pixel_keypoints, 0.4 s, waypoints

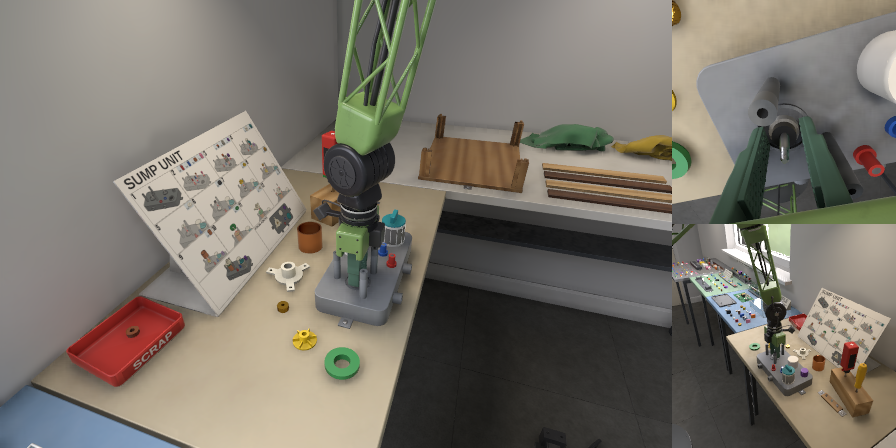R 42 106 764, 2 84 54, 34 -51 79, 31. Camera 546, -2 -85 -53

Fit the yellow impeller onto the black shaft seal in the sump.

R520476466
